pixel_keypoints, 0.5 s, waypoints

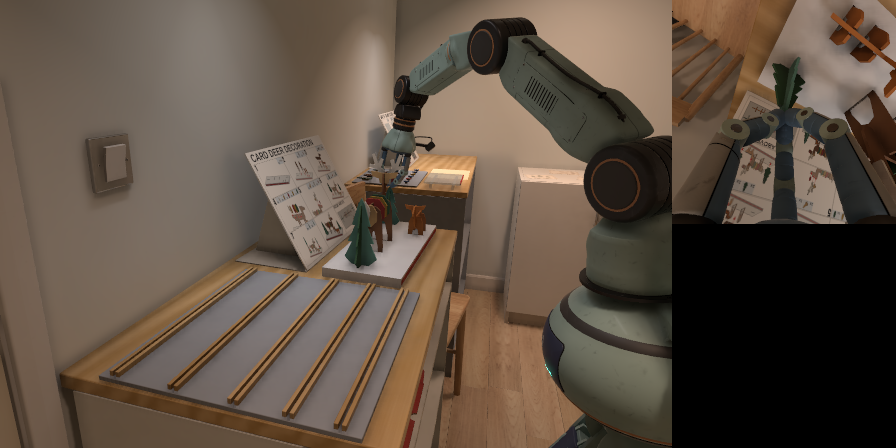R 155 -120 1350, -18 92 35, -36 27 -89, 0, tips 0 -6 147, 7 4 147, -7 4 148. Base. Camera 422, 0 -96 -29

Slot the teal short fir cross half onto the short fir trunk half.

R565354488559414510552422466t500464499i530518499m469517499 B500500500
